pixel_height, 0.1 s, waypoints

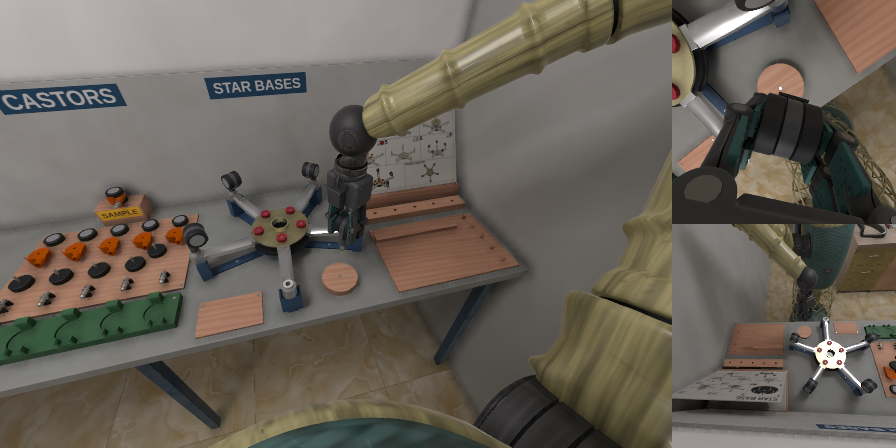R 22 425 463, -4 100 0, 75 3 -66, 44. Base. Head -24 42. Camera 624, 0 66 75, 100 0 0

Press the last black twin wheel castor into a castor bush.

R335232202500481500481 B500500500 E501500
